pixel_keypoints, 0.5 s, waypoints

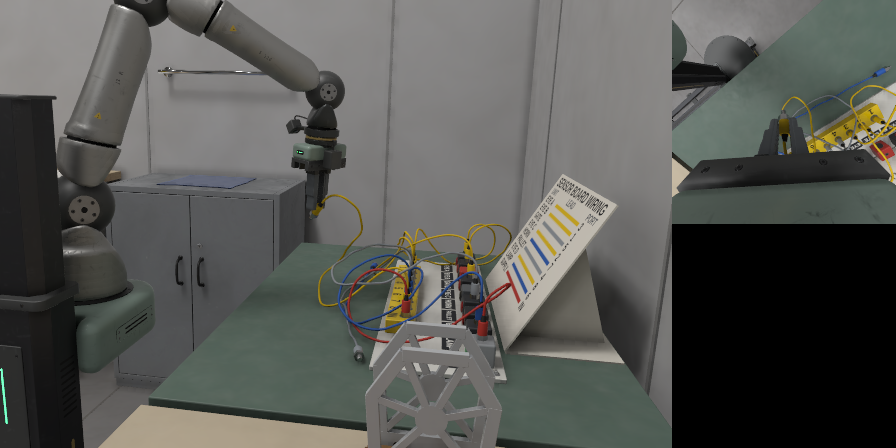R -41 -43 1192, -9 96 26, 66 -14 74, 14. Base. Camera 413, 3 -98 -21

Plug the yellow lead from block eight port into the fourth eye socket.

R504367424509464414514462409
